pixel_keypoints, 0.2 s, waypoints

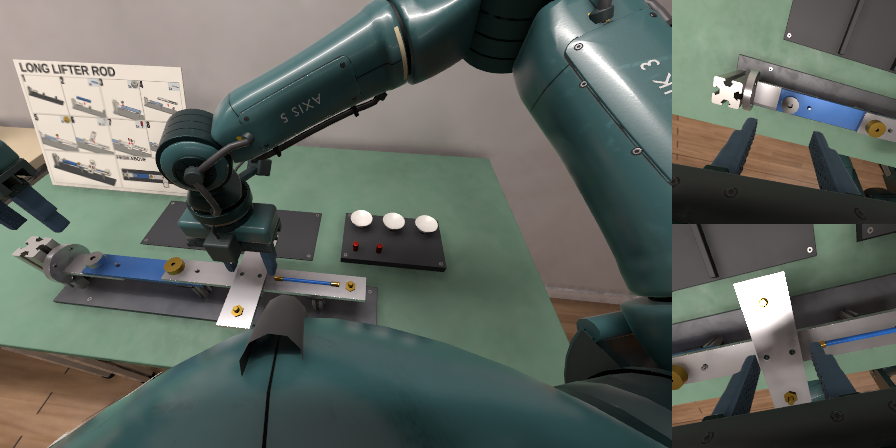R -134 64 410, 0 65 76, 99 8 -6, 54. L -429 -4 369, 0 64 77, 100 6 -4, 57. Base. Head -10 50. Camera 486, 0 -64 -77

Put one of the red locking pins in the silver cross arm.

R418454507413535504459539507 L119384500 B500500500
